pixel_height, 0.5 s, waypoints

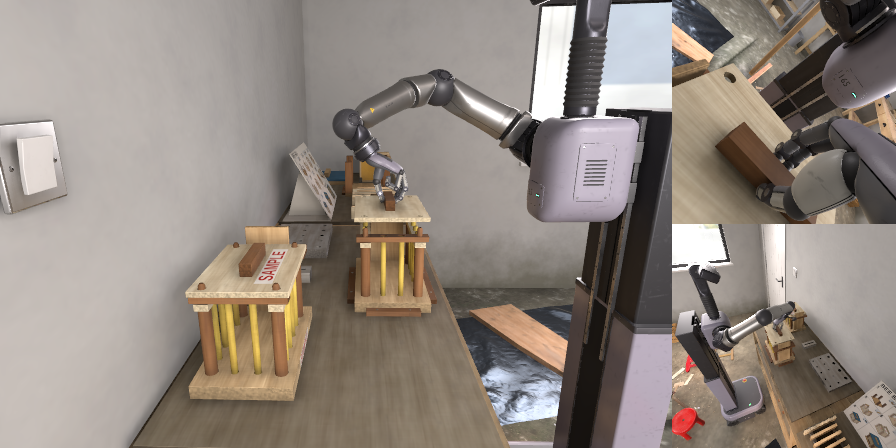R 124 237 1019, 1 100 0, 100 -1 -6, 17, tips 12 23 104, 20 52 105, 5 53 105, -8 36 47. Base. Camera 483, -1 28 96, 100 2 0

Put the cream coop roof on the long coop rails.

R389200239499501500486t502520493i498490497m500490496r500499501 B500500500
